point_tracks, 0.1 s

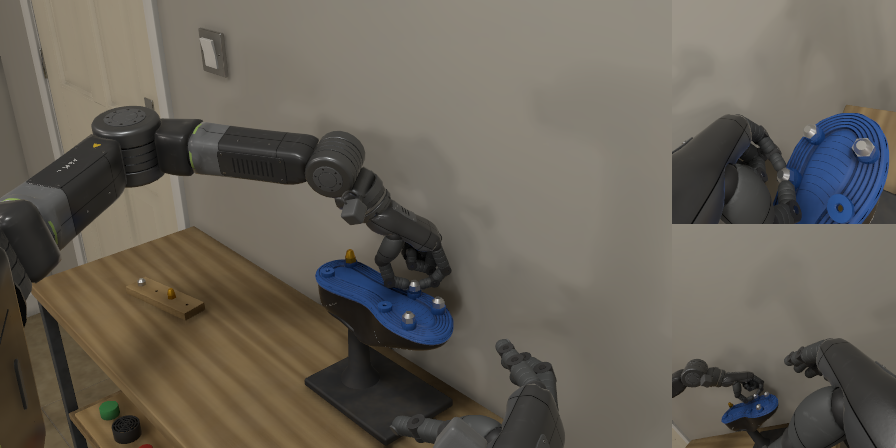R 107 144 689, -43 -15 89, 82 -47 31, 96, tips 15 -12 123, 21 106 124, 4 106 125, -13 107 122, -28 104 102. L 113 95 1143, 5 90 43, -100 5 -1, 4, tips 18 -33 106, 18 -60 108, 7 -45 63, -10 -42 56, -22 -41 51. Base. Camera 785, -6 -90 -43
0: (549.2, 443.4, 0.582)
1: (404.3, 425.1, 0.671)
2: (507.6, 353.5, 0.707)
3: (0.015, -0.012, 0.123)
4: (0.021, 0.106, 0.124)
5: (0.004, 0.106, 0.125)
6: (-0.013, 0.107, 0.122)
7: (-0.028, 0.104, 0.102)
10: (412.9, 213.7, 1.091)
11: (404.8, 289.3, 1.143)
12: (421.5, 288.4, 1.143)
13: (0.018, -0.033, 0.106)
14: (0.018, -0.060, 0.108)
15: (0.007, -0.045, 0.063)
16: (-0.010, -0.042, 0.056)
17: (-0.022, -0.041, 0.051)
base: (0.000, 0.000, 0.000)

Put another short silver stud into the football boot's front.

0: (548.7, 443.5, 0.581)
1: (403.9, 425.3, 0.670)
2: (507.2, 353.4, 0.707)
10: (413.3, 213.0, 1.090)
11: (407.2, 287.7, 1.144)
12: (420.7, 289.5, 1.138)
13: (0.017, -0.037, 0.104)
14: (0.020, -0.052, 0.103)
16: (-0.011, -0.042, 0.056)
17: (-0.021, -0.041, 0.051)
